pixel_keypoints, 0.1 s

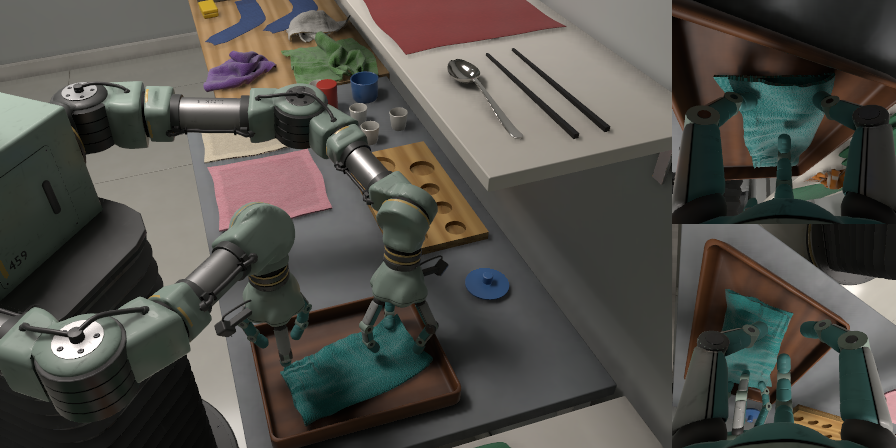R -87 191 1019, 6 76 65, -26 -61 74, 44, tips 0 -30 147, 26 15 146, -26 15 147. L 97 194 1092, -5 89 45, 89 25 -38, 67, tips 0 45 147, 36 -21 146, -33 -18 146. Base. Camera 899, -6 -76 -65

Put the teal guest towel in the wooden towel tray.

R435599500i500500500m500501501 L558571507579674500530652504t500501499i501500500m500500500 B500500500
